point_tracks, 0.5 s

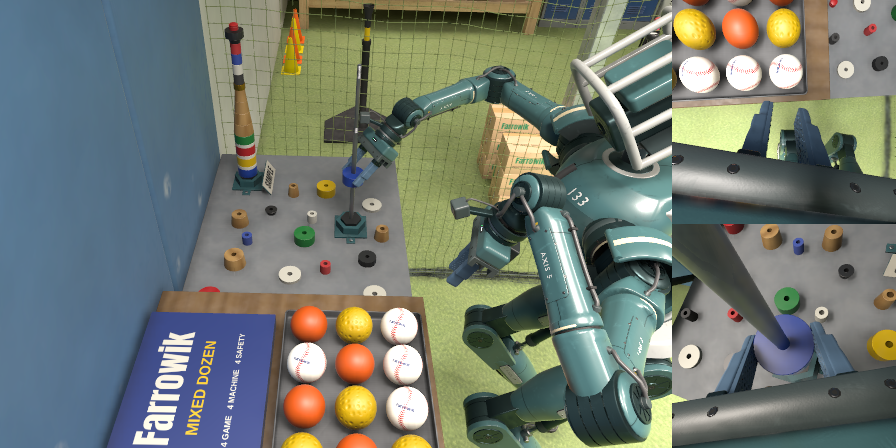R 43 -127 1431, -65 72 24, -42 -60 68, 54. L 207 83 951, -43 60 68, 27 -63 73, 24. Base. Camera 1030, 2 -75 -66
0: (382.8, 138.9, 1.402)
1: (358.2, 181.9, 1.405)
2: (345.5, 166.4, 1.456)
10: (499.1, 229.9, 0.870)
11: (456.7, 262.3, 0.967)
12: (453.9, 280.2, 0.935)
base: (0.000, 0.000, 0.000)

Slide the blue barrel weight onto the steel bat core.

0: (379.3, 174.8, 1.476)
1: (354.7, 214.1, 1.484)
2: (344.9, 201.0, 1.525)
10: (499.1, 229.9, 0.870)
11: (456.8, 262.4, 0.967)
12: (453.9, 280.3, 0.935)
